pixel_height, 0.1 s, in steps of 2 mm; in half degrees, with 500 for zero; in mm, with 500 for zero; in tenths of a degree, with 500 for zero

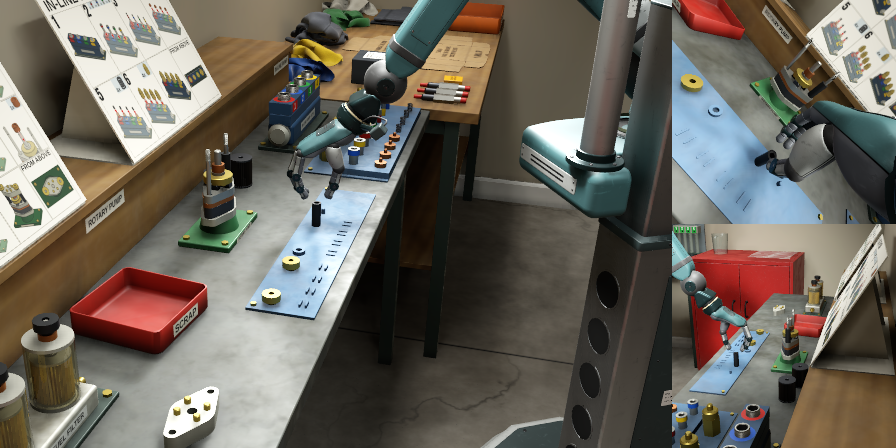R -15 598 1419, 0 100 0, -100 0 4, 28, tips 15 25 124, 21 68 125, 4 69 125. Base. Camera 1472, 1 42 91, 100 -3 0

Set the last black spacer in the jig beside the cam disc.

R315196431500500500501t500500500m500500500 B500500500
